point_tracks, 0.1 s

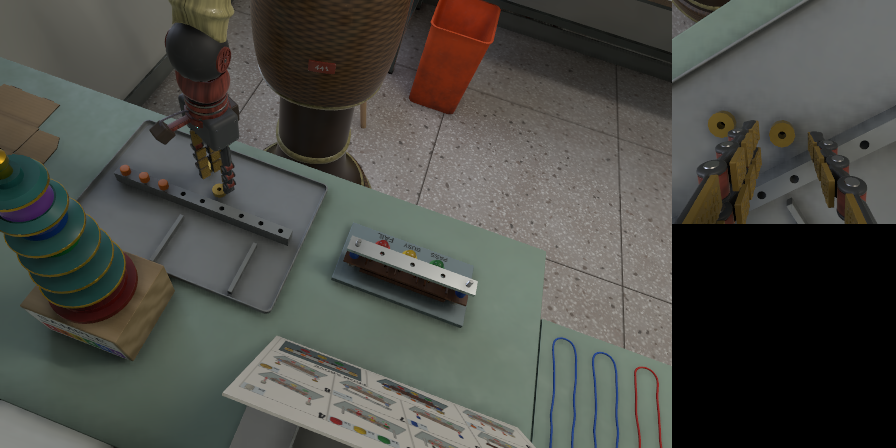R -220 -92 829, -13 51 85, 68 66 -30, 44. Base. Camera 743, 13 -52 -84
0: (210.6, 129.7, 0.727)
1: (207.7, 163.4, 0.839)
2: (228.2, 184.8, 0.820)
base: (0.000, 0.000, 0.000)

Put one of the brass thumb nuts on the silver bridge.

0: (210.2, 136.2, 0.740)
1: (207.4, 168.6, 0.852)
2: (227.6, 189.7, 0.833)
